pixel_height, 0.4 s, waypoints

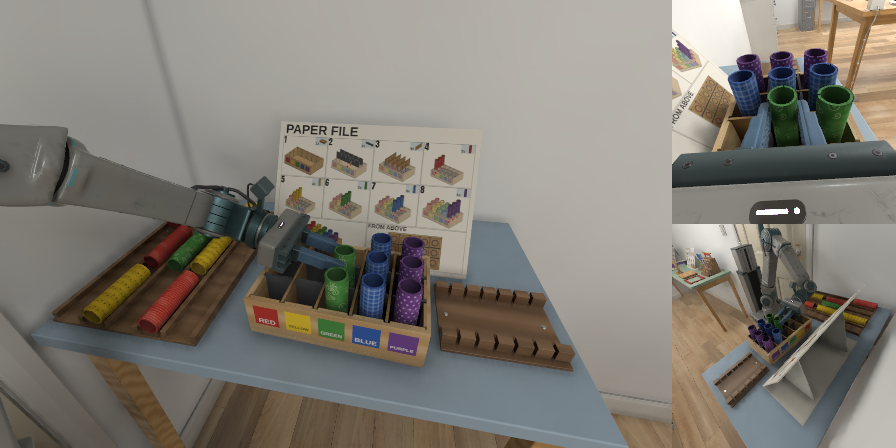R 2 318 395, 94 26 -24, -24 0 -97, 29. Camera 427, 0 54 84, 100 1 0

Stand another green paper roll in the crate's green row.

R338259104500500500494
